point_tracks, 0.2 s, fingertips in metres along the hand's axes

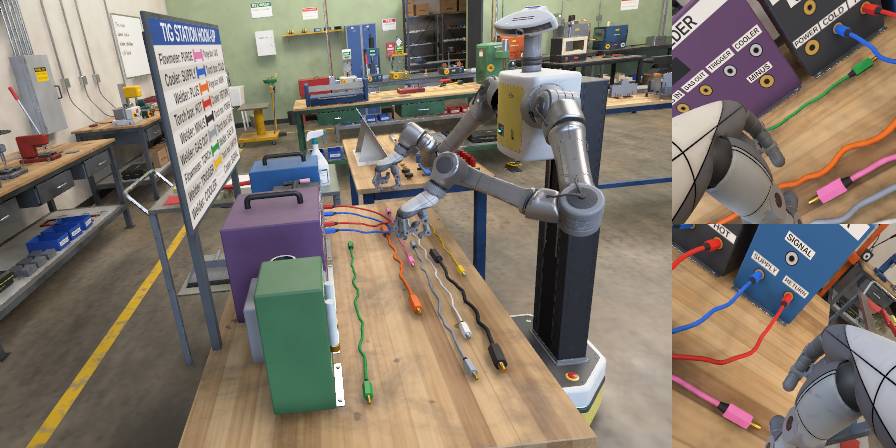R 201 -134 1852, 9 93 36, -100 9 2, 16, tips 16 28 123, 18 74 124, 6 47 80, -11 43 71. L 225 42 1388, 9 93 36, 99 -12 5, 16, tips 16 -28 122, 18 -74 123, 6 -47 80, -11 -43 71. Base. Camera 650, -9 -93 -36
0: (384.8, 158.7, 1.809)
1: (391.1, 188.3, 1.852)
2: (381.9, 189.1, 1.852)
3 thumb: (0.016, 0.028, 0.123)
4 index: (0.018, 0.074, 0.124)
5 middle: (0.006, 0.047, 0.080)
6 ring: (-0.011, 0.043, 0.071)
10: (410.2, 198.5, 1.345)
11: (417.8, 236.5, 1.389)
12: (405.6, 238.0, 1.387)
13 thumb: (0.016, -0.028, 0.122)
14 index: (0.018, -0.074, 0.123)
15 middle: (0.006, -0.047, 0.080)
16 ring: (-0.011, -0.043, 0.071)
base: (0.000, 0.000, 0.000)

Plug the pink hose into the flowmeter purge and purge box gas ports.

0: (384.8, 160.7, 1.812)
1: (391.0, 190.3, 1.854)
2: (381.8, 191.0, 1.855)
10: (410.3, 201.1, 1.348)
11: (417.8, 239.0, 1.393)
12: (405.7, 240.6, 1.390)
13 thumb: (0.016, -0.029, 0.122)
